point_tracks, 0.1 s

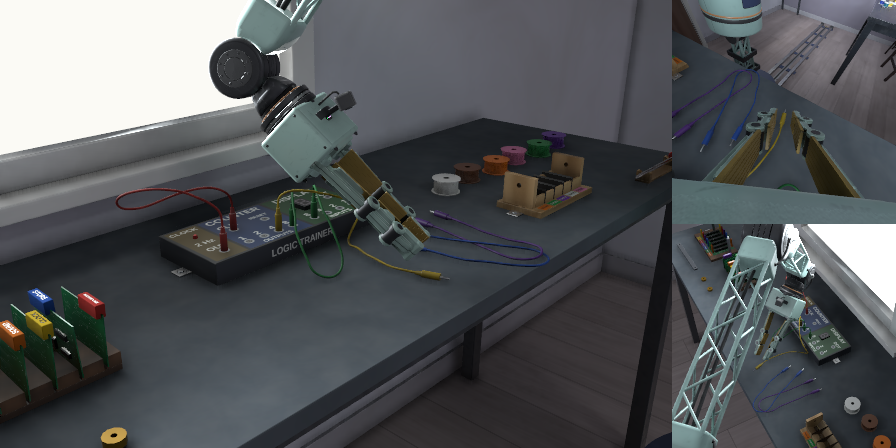R 104 18 1033, 70 72 3, -33 35 -88, 30. Camera 466, -1 -93 -37
0: (349.5, 175.9, 1.030)
1: (411.1, 229.3, 1.055)
2: (402.8, 241.8, 1.011)

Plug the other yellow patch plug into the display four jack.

0: (352.5, 178.6, 1.034)
1: (413.8, 232.3, 1.057)
2: (404.8, 244.9, 1.014)
